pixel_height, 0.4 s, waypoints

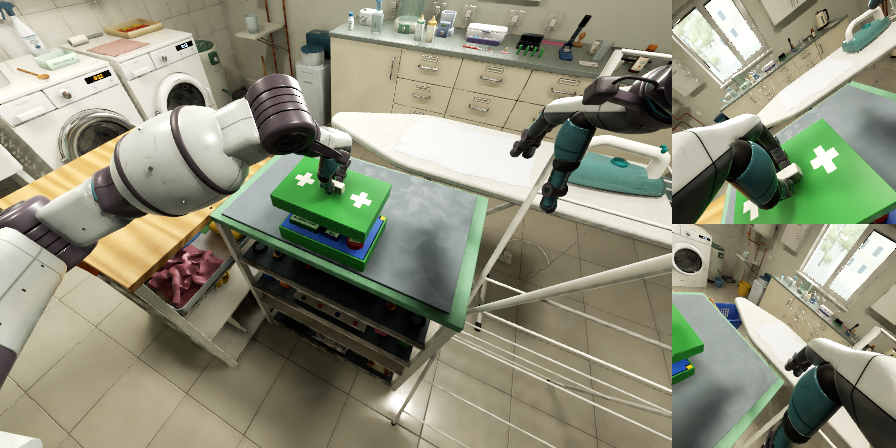R 348 298 367, 0 100 0, 14 0 99, 119, tips 21 -14 152, 30 130 154, 6 130 155. L -6 407 469, 0 100 7, -46 6 -89, 12, tips 21 -40 153, 29 -72 155, 6 -73 155. Camera 575, 0 77 64, 100 0 0

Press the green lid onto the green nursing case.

R534172277500500500500 L331186164499500500488t502478492i499516494m500509496
